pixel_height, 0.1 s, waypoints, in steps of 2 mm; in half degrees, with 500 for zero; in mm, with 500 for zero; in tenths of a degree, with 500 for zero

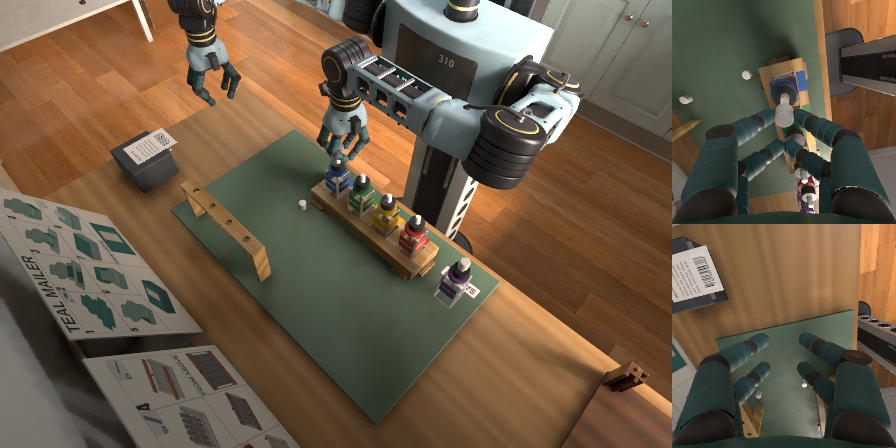R -274 634 806, 0 100 0, 84 0 54, 30, tips 18 -23 131, 19 23 131, -19 23 131, -19 -23 131. L 20 658 639, -1 100 0, 86 0 51, 15, tips 19 15 130, 19 -16 131, -19 -6 127, -19 7 127. Base. Camera 1659, 0 83 56, 100 -1 0

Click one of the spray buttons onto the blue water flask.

R217092512499500500501i500501500m500500500r500500500 L345153501500501499485t500493498i500512495m500502499r500498499 B501500500
